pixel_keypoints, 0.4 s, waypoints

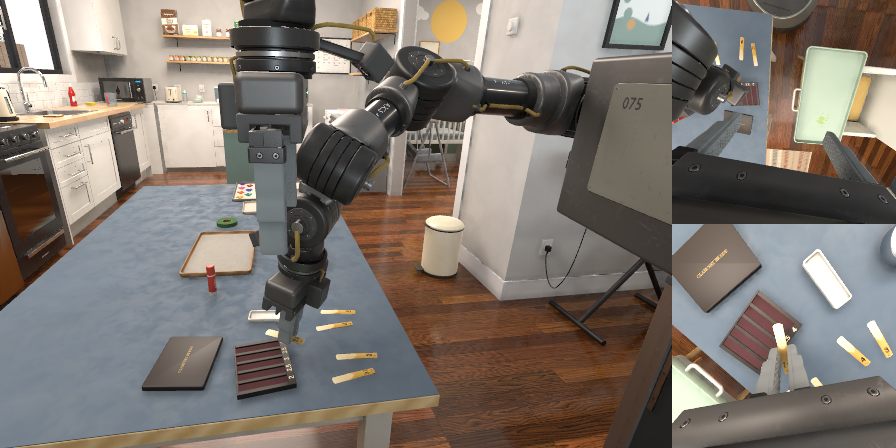R -75 169 588, -19 88 44, 38 -35 86, 11. L -51 -10 347, -2 93 36, 4 36 -93, 110. Camera 424, 2 -93 -36

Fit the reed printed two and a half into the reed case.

R449580483436692458435675456 L440275500
